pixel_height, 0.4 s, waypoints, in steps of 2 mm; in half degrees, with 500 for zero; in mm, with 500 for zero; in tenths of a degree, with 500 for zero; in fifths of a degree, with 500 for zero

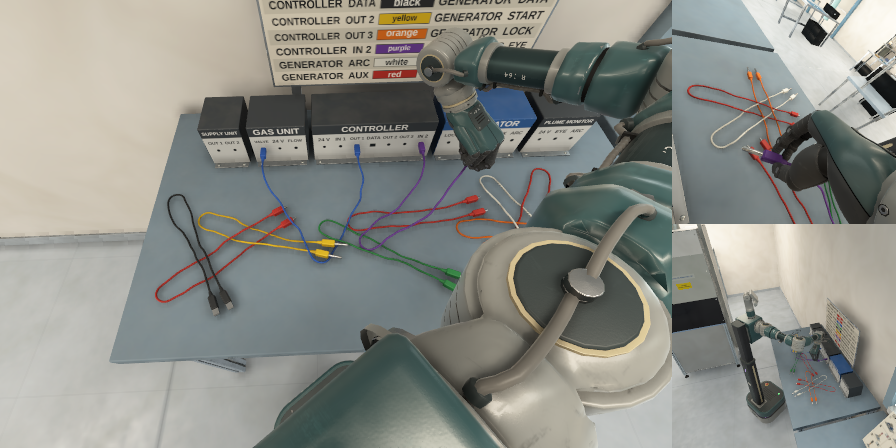R 284 503 441, 11 99 5, 67 -4 -74, 7, tips 14 33 124, 25 55 126, 6 55 125, -10 42 56, -22 42 51. Base. Head -37 60. Camera 1441, 0 87 49, 100 0 0

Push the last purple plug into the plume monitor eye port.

R525154468500458499493t502517494i497490496m500493496r500500500l501499500 B500500500 E500500
